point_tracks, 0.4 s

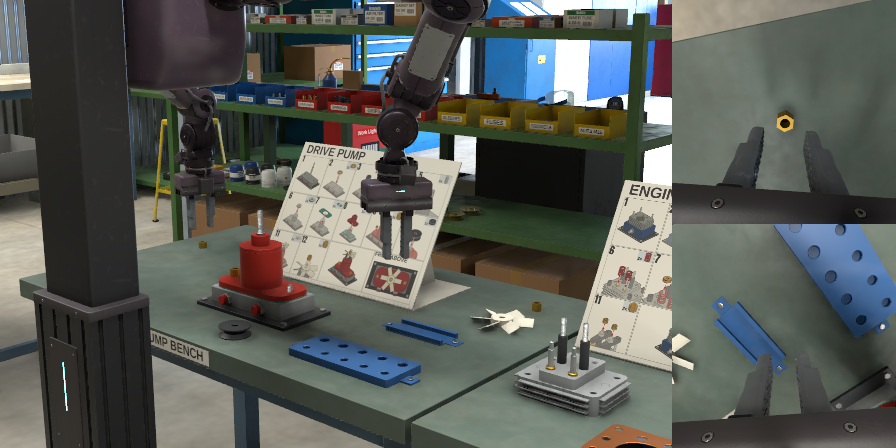R 100 45 1587, 1 97 23, -97 6 -22, 20. L -318 -3 2243, 1 97 23, 85 -12 51, 34. Base. Camera 574, -1 -97 -23
0: (395.6, 179.4, 1.560)
1: (406.3, 249.4, 1.592)
2: (383.4, 250.9, 1.583)
10: (198.5, 171.8, 2.216)
11: (211.0, 220.5, 2.257)
12: (189.8, 223.3, 2.230)
base: (0.000, 0.000, 0.000)

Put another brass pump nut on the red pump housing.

0: (395.7, 179.5, 1.560)
1: (406.4, 249.4, 1.592)
2: (383.5, 250.9, 1.583)
10: (198.7, 174.1, 2.217)
11: (211.2, 222.7, 2.259)
12: (190.0, 225.6, 2.231)
